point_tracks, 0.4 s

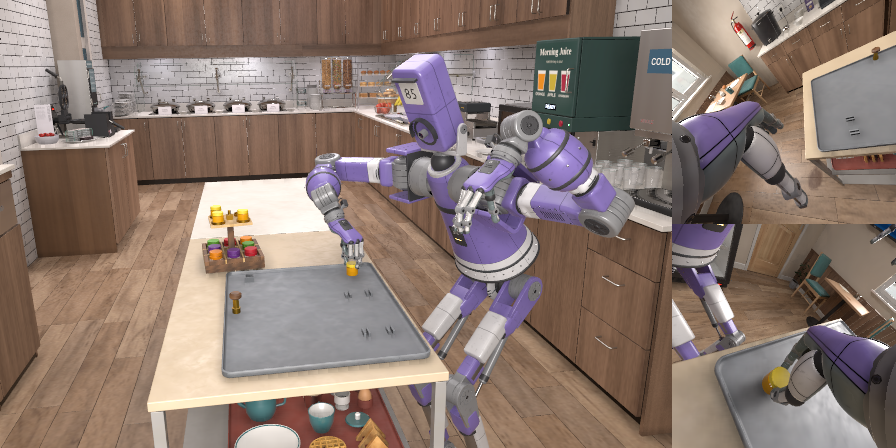R 50 119 1772, 2 96 27, 67 19 -71, 19, tips 15 22 125, 15 69 126, 6 44 74, -10 40 66. L 304 -4 1239, 2 96 27, 83 -16 53, 96, tips 15 12 123, 21 -106 124, 4 -106 125, -13 -107 122. Base. Camera 632, -2 -96 -27
0: (350.8, 224.1, 1.740)
1: (346.7, 260.2, 1.786)
2: (355.5, 263.2, 1.758)
3: (0.015, 0.022, 0.125)
4: (0.015, 0.069, 0.126)
5: (0.006, 0.044, 0.074)
6: (-0.010, 0.040, 0.066)
10: (478.8, 166.0, 1.207)
11: (494.4, 217.0, 1.270)
12: (456.7, 225.6, 1.208)
13: (0.015, 0.012, 0.123)
14: (0.021, -0.106, 0.124)
15: (0.004, -0.106, 0.125)
16: (-0.013, -0.107, 0.122)
base: (0.000, 0.000, 0.000)

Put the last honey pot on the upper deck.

0: (348.7, 218.4, 1.739)
1: (346.6, 255.3, 1.779)
2: (351.5, 256.9, 1.763)
3: (0.017, 0.042, 0.119)
4: (0.018, 0.050, 0.120)
5: (0.006, 0.044, 0.070)
6: (-0.010, 0.040, 0.062)
10: (478.9, 166.0, 1.207)
11: (494.4, 217.0, 1.270)
12: (456.7, 225.6, 1.208)
